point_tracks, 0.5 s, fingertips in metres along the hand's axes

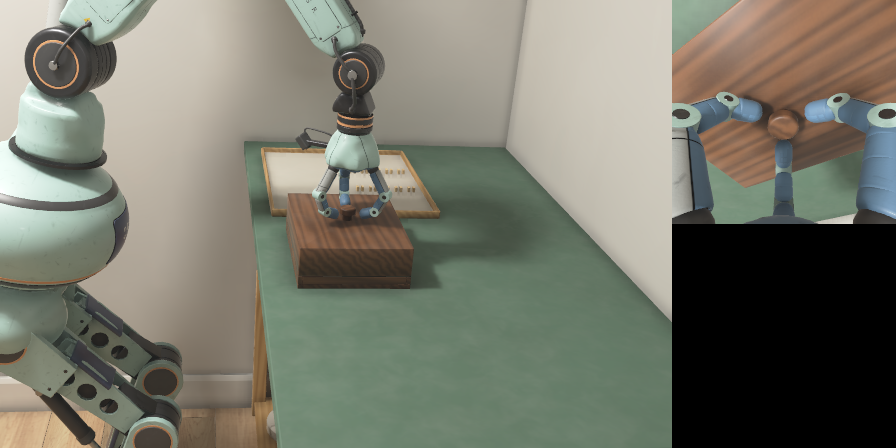R 20 -17 1556, -7 92 39, 79 -19 59, 43, tips 0 -30 133, 25 15 133, -25 14 133. Base. Camera 660, 7 -92 -38
0: (352.1, 146.1, 1.509)
1: (332.2, 216.4, 1.537)
2: (361.0, 209.7, 1.574)
3 thumb: (0.000, -0.030, 0.133)
4 index: (0.025, 0.015, 0.133)
5 middle: (-0.025, 0.014, 0.133)
base: (0.000, 0.000, 0.000)

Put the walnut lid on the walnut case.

0: (353.7, 117.4, 1.490)
1: (333.7, 189.1, 1.518)
2: (362.6, 182.9, 1.555)
4 index: (0.025, 0.014, 0.133)
5 middle: (-0.025, 0.015, 0.133)
